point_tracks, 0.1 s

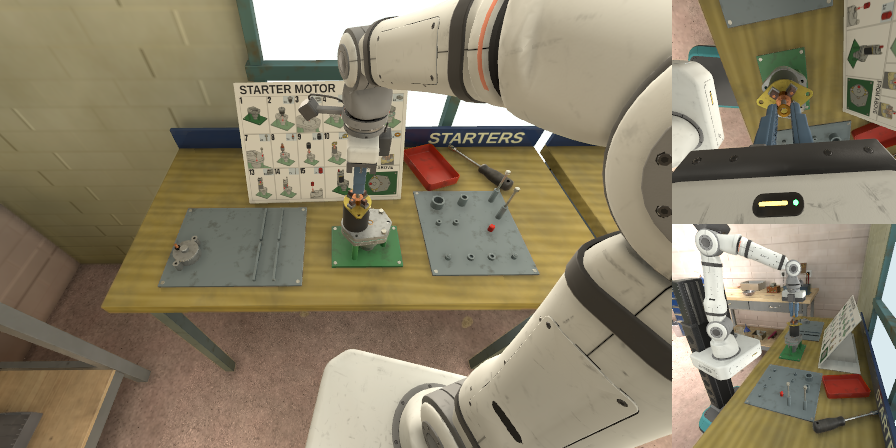R 43 -78 560, 0 61 79, 8 -79 61, 16. Camera 605, 0 -62 -79
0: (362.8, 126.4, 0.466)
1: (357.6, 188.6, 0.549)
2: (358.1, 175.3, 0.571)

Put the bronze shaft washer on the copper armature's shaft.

0: (362.4, 131.8, 0.472)
1: (357.4, 189.4, 0.561)
2: (357.7, 182.0, 0.573)
